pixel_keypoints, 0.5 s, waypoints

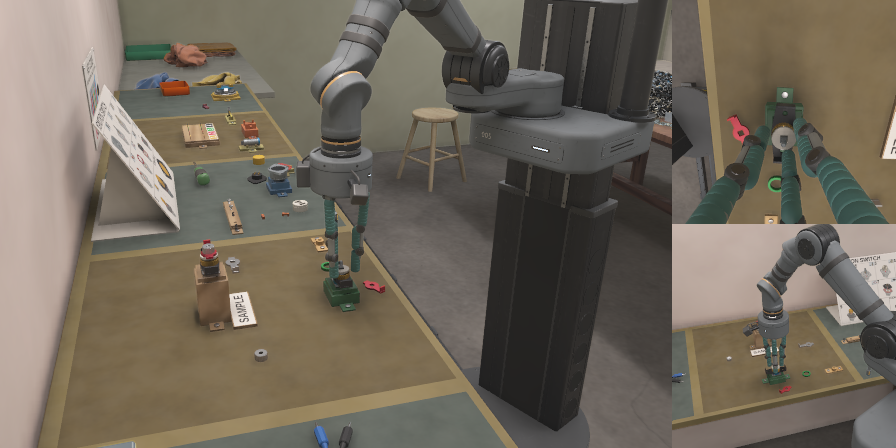R 9 68 1089, 0 92 40, -49 35 -80, 33. Base. Camera 562, 0 -92 -40

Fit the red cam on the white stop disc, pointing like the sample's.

R508438495516527498499547493 B500500500
